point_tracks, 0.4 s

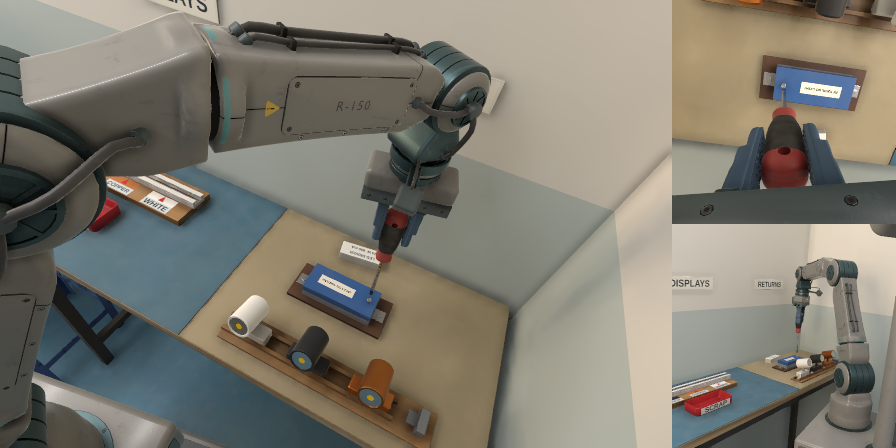R 81 13 530, -11 67 74, -97 -24 6, 32. Camera 1433, 12 -67 -73
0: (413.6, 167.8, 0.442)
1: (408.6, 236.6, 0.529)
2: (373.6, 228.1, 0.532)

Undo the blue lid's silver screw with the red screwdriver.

0: (417.2, 169.3, 0.440)
1: (400.8, 244.6, 0.516)
2: (386.9, 223.0, 0.541)
